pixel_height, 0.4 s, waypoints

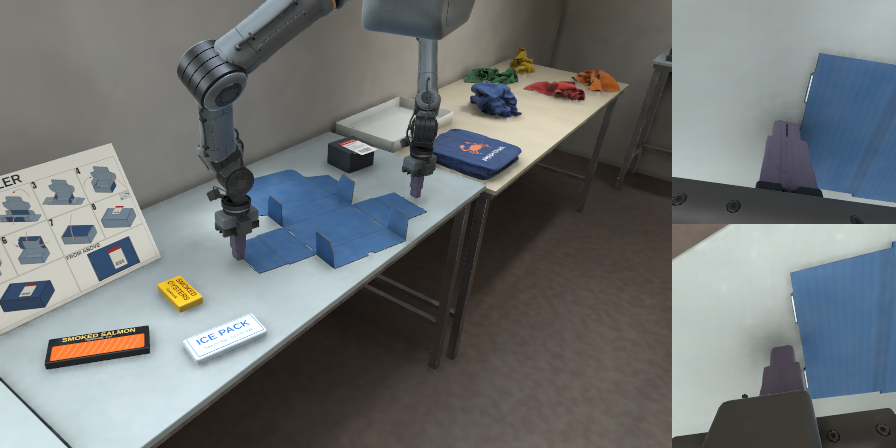R 285 790 1554, 0 100 1, -80 0 -60, 0. L -201 791 1181, 0 100 0, 80 0 60, 0. Base. Camera 818, 3 51 86, 100 -5 0

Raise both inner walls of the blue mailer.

R411197011500500500504 L242257010500501500505 B500500499
